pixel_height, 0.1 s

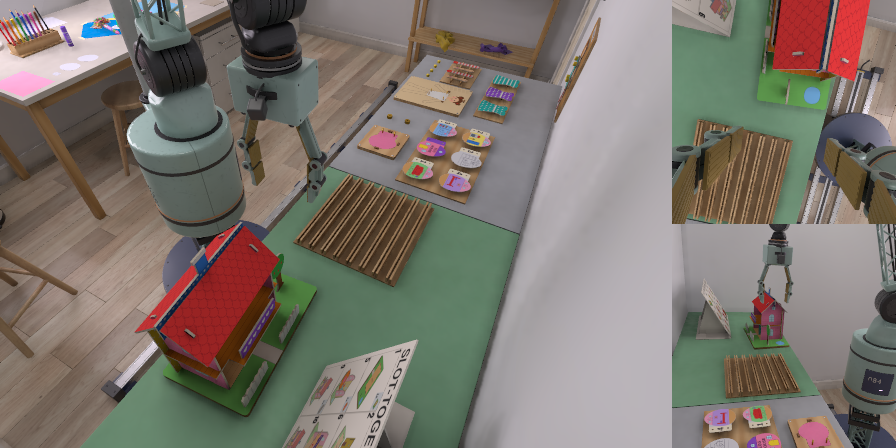R -93 506 580, 0 100 0, -92 0 39, 110. Base. Camera 790, 1 73 68, 100 -2 0

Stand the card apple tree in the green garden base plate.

done
